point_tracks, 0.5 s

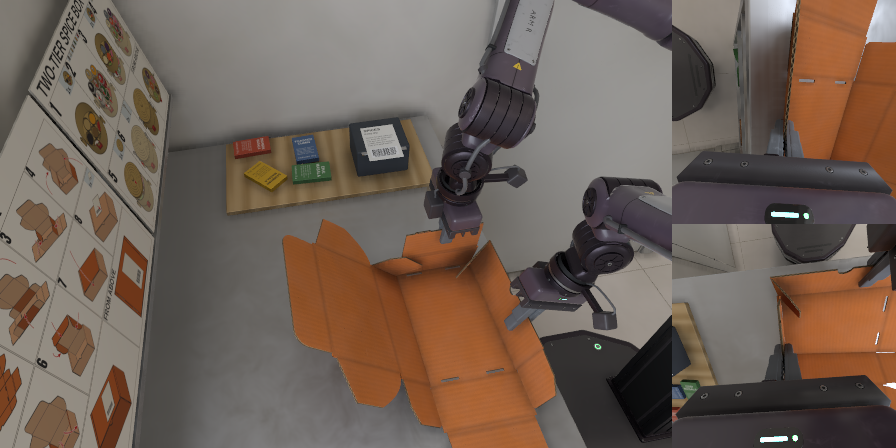R 191 19 849, 3 58 82, 17 80 -57, 2. L 307 168 833, -36 67 65, -92 -12 -38, 2. Base. Camera 1653, -5 -66 -75
0: (456.1, 190.1, 0.751)
1: (442.5, 228.5, 0.855)
2: (446.3, 238.8, 0.842)
10: (560.3, 280.0, 0.755)
11: (508.8, 320.9, 0.829)
12: (519.0, 321.5, 0.837)
base: (0.000, 0.000, 0.000)

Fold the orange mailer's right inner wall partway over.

0: (438.8, 156.7, 0.808)
1: (431.0, 205.0, 0.903)
2: (439.6, 221.6, 0.865)
10: (559.6, 279.0, 0.756)
11: (508.9, 319.8, 0.831)
12: (518.3, 320.4, 0.839)
